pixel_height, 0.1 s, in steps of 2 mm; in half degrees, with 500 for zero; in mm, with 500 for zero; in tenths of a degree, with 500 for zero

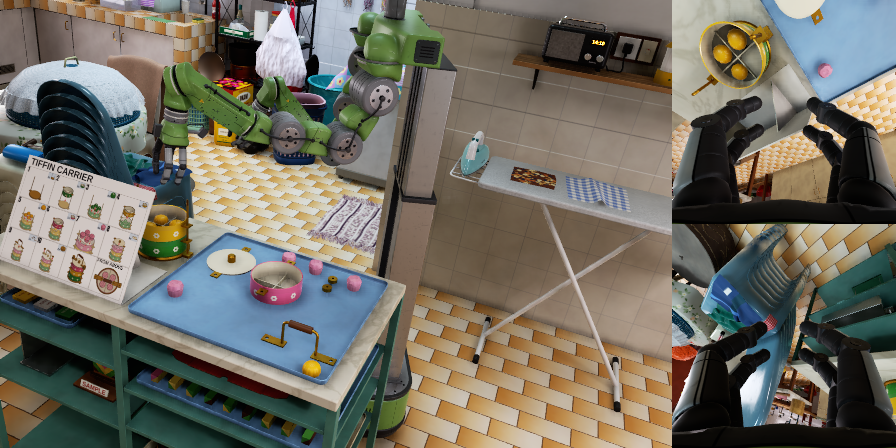R -285 769 2098, -52 85 8, 40 33 -86, 35, tips 18 -26 147, 18 25 146, -18 25 146, -18 -26 146. L -374 646 1442, -14 99 -7, 51 1 -86, 49, tips 19 33 147, 18 -33 147, -18 -32 146, -18 32 146. Base. Camera 1761, 5 46 89, 99 -11 0

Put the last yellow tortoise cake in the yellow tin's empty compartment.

R235139496500500500501t500500500i500500500m500500500r500500500 L180186552501492499500t500500500i500500500m500500500r500500500 B500500500
